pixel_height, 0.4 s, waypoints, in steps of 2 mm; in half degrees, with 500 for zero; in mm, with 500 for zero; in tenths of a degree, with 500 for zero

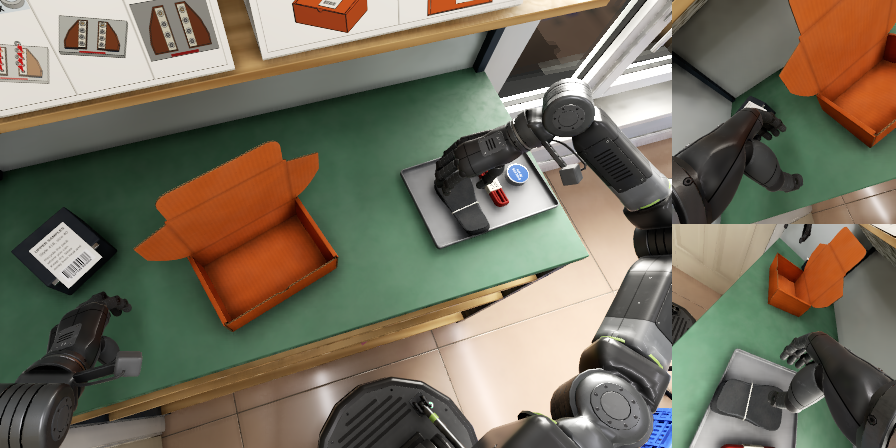R 267 683 373, 1 100 0, -99 1 -16, 53, tips 15 13 125, 21 82 126, 4 81 125, -13 82 122, -28 85 109. L -311 661 88, 11 99 4, 36 -1 -93, 73, tips 15 -3 124, 21 -91 126, 4 -91 125, -12 -91 122, -28 -93 108. Base. Camera 1652, 3 92 39, 100 -3 0

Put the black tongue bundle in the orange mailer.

R470192456500480500523t500488500i500512500m500512500r500512500l500509498 L125334495500500500499t500500500i500500499m500500500r499500500l500500500 B500500500
